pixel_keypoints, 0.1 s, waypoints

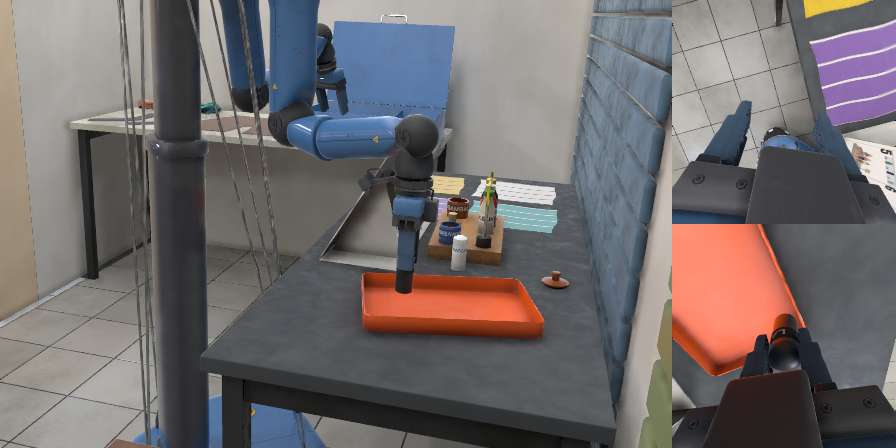R 128 64 1282, -4 96 29, -26 27 -93, 31. L -5 -348 2145, 19 83 53, 75 22 -62, 68. Base. Camera 568, 4 -96 -29

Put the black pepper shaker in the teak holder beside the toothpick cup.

R594448520589537518588549522 L489270500 B500499500
